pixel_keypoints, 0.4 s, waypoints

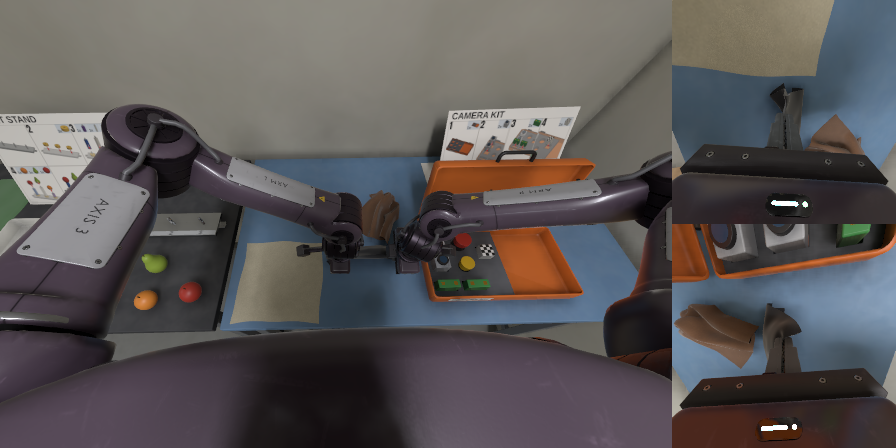R 173 93 697, 0 27 96, 1 96 -27, 2. L 9 92 696, -1 27 96, 0 -96 27, 2. Base. Head -3 58. Camera 724, 0 -52 -85

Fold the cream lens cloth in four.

R571564503558558504558565510 L503564504502558505502565511 B500500500 E500500
